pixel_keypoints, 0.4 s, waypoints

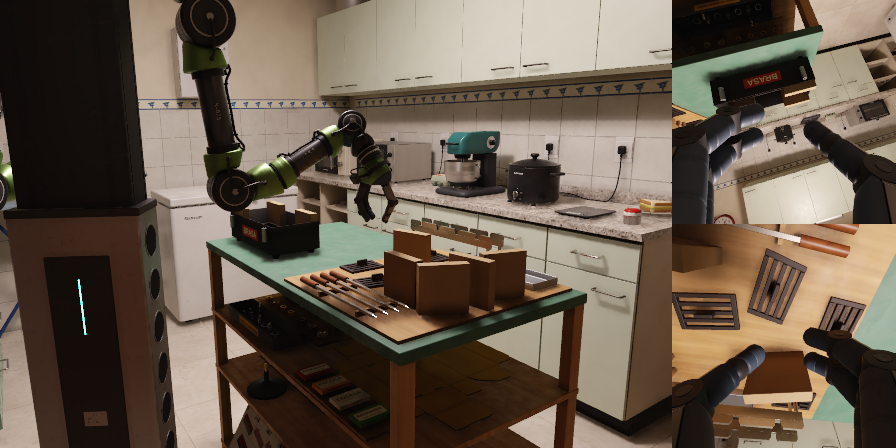R 107 -21 1349, 7 95 29, -76 -14 64, 32, tips 0 -25 145, 12 25 146, -12 24 146. L -598 -157 1562, 59 46 66, -45 -49 75, 33, tips 0 26 146, 12 -25 147, -12 -25 147. Base. Camera 440, -2 -98 -20

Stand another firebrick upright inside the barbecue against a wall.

R576428387584506380575501389t500500500i500499500m500499500 L268388500t500500500i500500500m500500500 B500500500
